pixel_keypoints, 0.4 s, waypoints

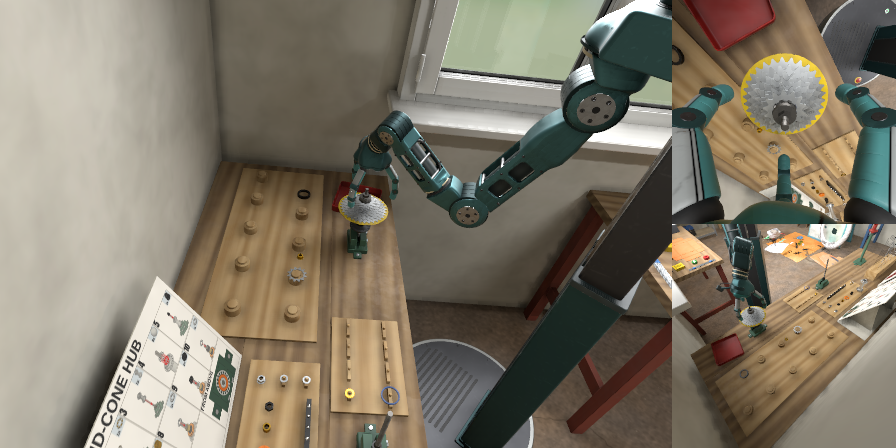R 85 -93 1196, -10 75 66, 39 64 -66, 129, tips 0 -72 153, 64 37 153, -63 36 153. Base. Camera 914, 11 -74 -66

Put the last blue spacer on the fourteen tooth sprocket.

R542389439522428435549467452t500508500i486492500m515491500 B499500500
